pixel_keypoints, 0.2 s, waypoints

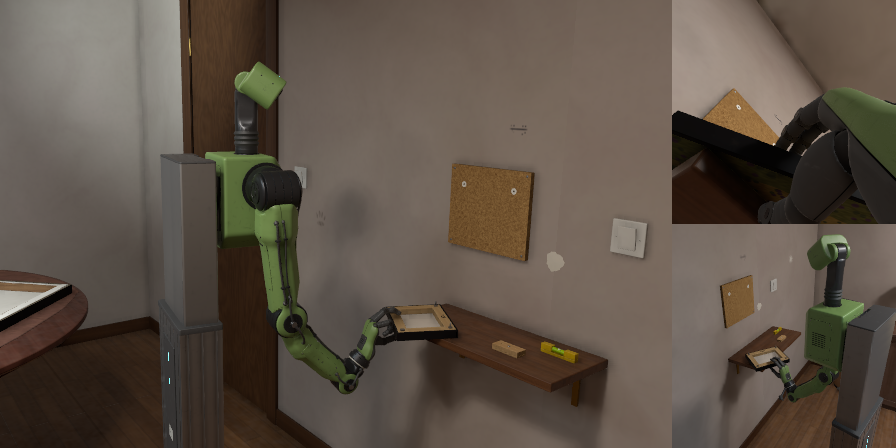R 178 289 1848, 92 -25 30, -18 -95 -26, 52, tips 15 14 124, 24 80 126, 6 80 126, -10 40 66. Base. Camera 1517, 2 -98 -19

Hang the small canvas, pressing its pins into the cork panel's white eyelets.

R522665499561659498558634501t500509500i500491500m500489500r500500499
